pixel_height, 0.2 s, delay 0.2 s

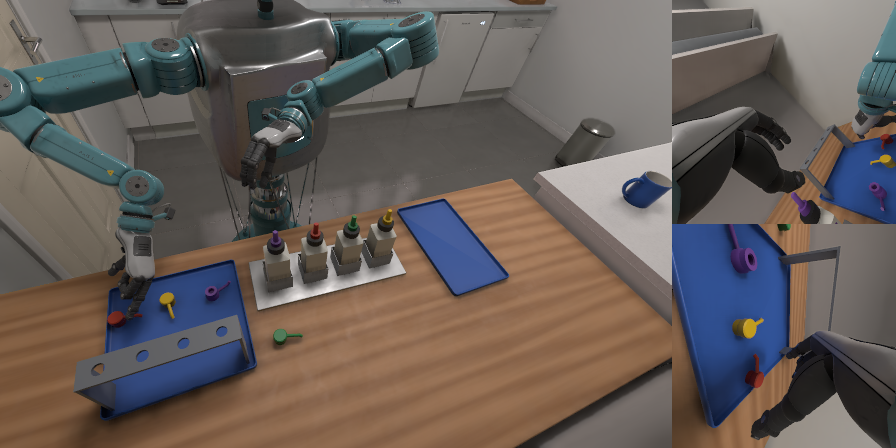R -388 630 331, -57 73 -38, 60 5 -79, 71, tips 15 -12 123, 16 106 124, 6 43 74. L -120 441 494, -22 77 -60, 26 64 72, 46, tips 15 -16 124, 23 -77 125, 6 -77 126. Base. Camera 710, 7 75 66, 100 -10 0

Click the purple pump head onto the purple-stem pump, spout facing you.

R129289079500494500491t500510502i499491502m500500501 L256181269500500500499t500500500i500500500
